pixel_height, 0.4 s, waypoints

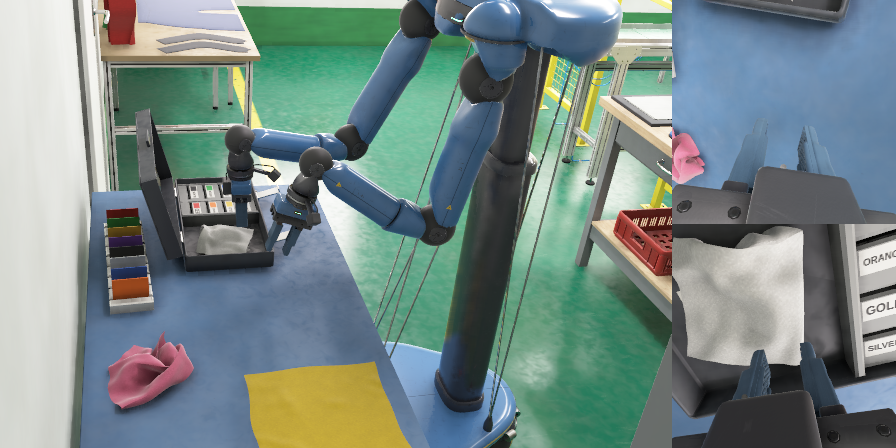R -164 1037 1797, 4 100 0, -14 0 99, 32. L -57 971 1565, -33 94 -8, 92 34 21, 32. Base. Camera 1102, 4 50 87, 100 -8 0

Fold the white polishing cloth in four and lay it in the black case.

R244224038500500500500 L277245130500500500500
